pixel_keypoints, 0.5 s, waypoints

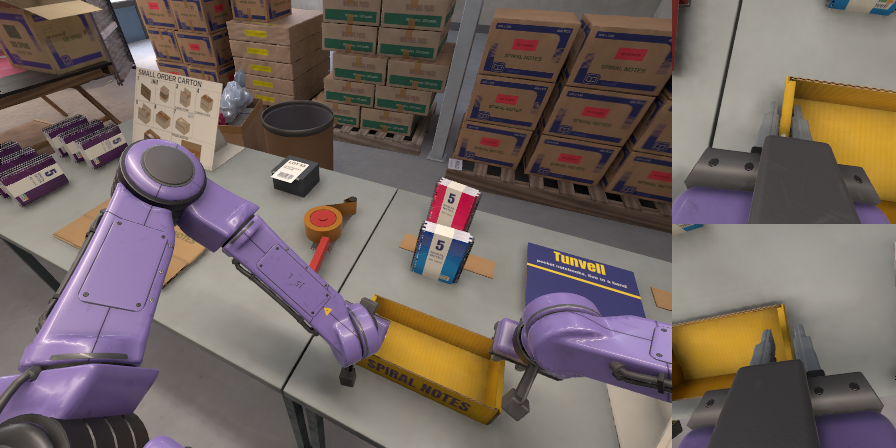R 297 228 542, 15 49 86, 90 29 -33, 27. L 69 201 680, 22 16 96, 89 36 -27, 17. Base. Head 26 43. Camera 637, 0 -74 -67

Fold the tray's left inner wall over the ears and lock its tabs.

R697680503656687504686704504 L521655518538647515525638513 B500500499
